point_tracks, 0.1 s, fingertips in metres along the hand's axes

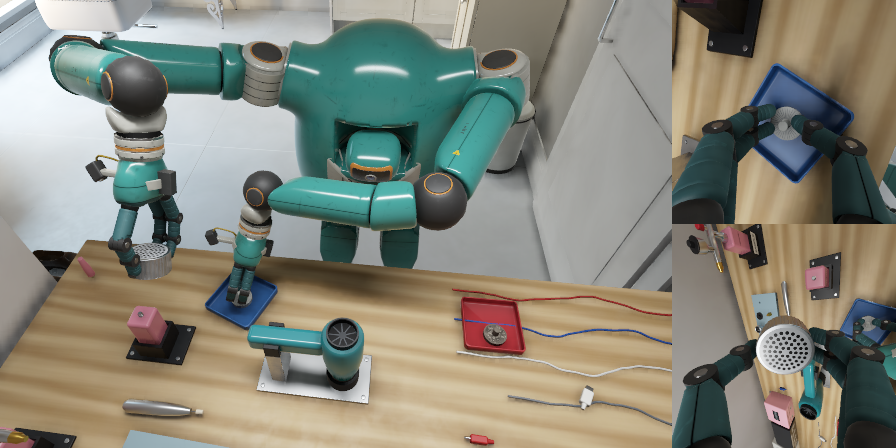R -269 47 623, -9 92 37, 20 -35 91, 49, tips 0 -33 145, 12 33 146, -12 33 146. L -198 135 878, -30 82 48, -5 -52 85, 17, tips 0 17 145, 12 -17 147, -12 -18 147. Base. Camera 770, -2 -67 -74
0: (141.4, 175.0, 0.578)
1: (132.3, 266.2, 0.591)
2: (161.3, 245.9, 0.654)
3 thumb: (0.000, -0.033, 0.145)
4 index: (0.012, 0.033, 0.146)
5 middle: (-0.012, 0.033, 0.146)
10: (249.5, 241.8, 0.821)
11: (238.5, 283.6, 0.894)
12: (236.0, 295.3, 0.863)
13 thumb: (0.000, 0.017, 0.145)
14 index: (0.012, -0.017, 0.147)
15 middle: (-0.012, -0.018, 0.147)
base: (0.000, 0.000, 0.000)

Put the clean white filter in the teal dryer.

0: (141.3, 175.2, 0.578)
1: (135.6, 264.0, 0.598)
2: (158.4, 248.0, 0.647)
3 thumb: (0.000, -0.001, 0.133)
4 index: (0.012, 0.006, 0.138)
5 middle: (-0.012, 0.007, 0.139)
10: (249.5, 242.3, 0.821)
11: (238.7, 283.8, 0.895)
12: (236.0, 296.2, 0.862)
13 thumb: (0.000, 0.017, 0.146)
14 index: (0.012, -0.014, 0.147)
15 middle: (-0.012, -0.015, 0.147)
